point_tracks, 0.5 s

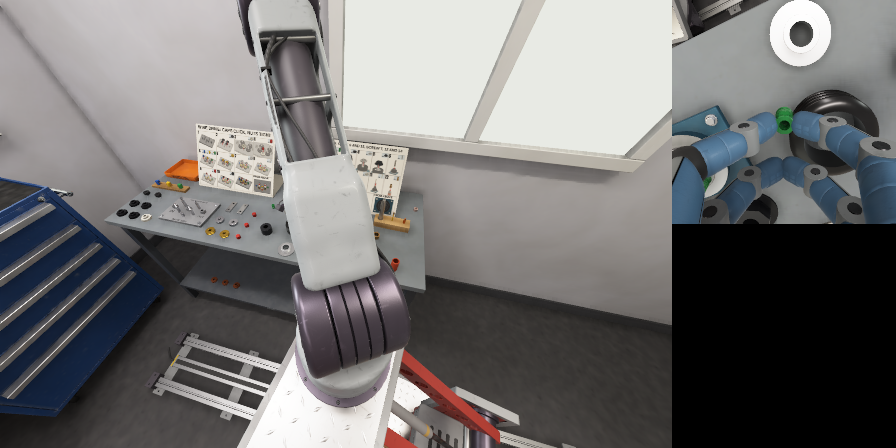R -134 -12 851, 0 69 73, -81 -43 40, 8, tips 18 -11 146, 18 13 146, -18 4 146, -18 -7 146. Base. Camera 1518, 0 -69 -72
0: (296.0, 195.2, 0.763)
1: (302.6, 221.3, 0.845)
2: (297.1, 218.2, 0.856)
3: (0.018, -0.011, 0.146)
4: (0.018, 0.013, 0.146)
5: (-0.018, 0.004, 0.146)
6: (-0.018, -0.007, 0.146)
base: (0.000, 0.000, 0.000)

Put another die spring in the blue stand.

0: (332.9, 187.4, 0.755)
1: (335.1, 214.2, 0.838)
2: (331.3, 211.7, 0.848)
3: (0.018, 0.002, 0.140)
4: (0.018, -0.006, 0.137)
5: (-0.018, -0.015, 0.135)
6: (-0.018, 0.012, 0.136)
